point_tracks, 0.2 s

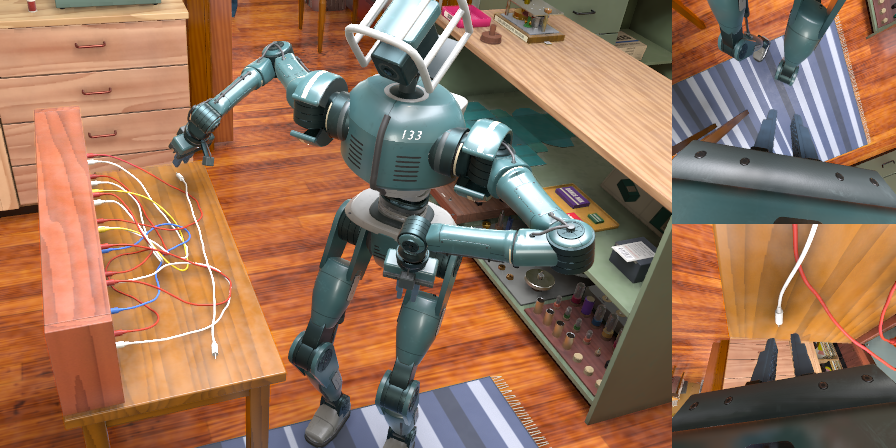R -430 -177 1980, -47 45 76, -66 40 -64, 20. L 160 158 1606, -1 65 76, 96 22 -18, 21. Base. Camera 1979, 7 -81 -58
0: (193.9, 136.0, 1.889)
1: (185.8, 156.9, 1.993)
2: (174.3, 161.8, 1.967)
10: (410.5, 260.2, 1.515)
11: (414.8, 295.0, 1.603)
12: (397.1, 290.8, 1.610)
base: (0.000, 0.000, 0.000)

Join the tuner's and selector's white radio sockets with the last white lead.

0: (195.0, 136.5, 1.887)
1: (186.0, 156.4, 1.992)
2: (174.7, 161.5, 1.966)
10: (410.5, 260.1, 1.515)
11: (414.8, 295.0, 1.602)
12: (397.0, 290.8, 1.610)
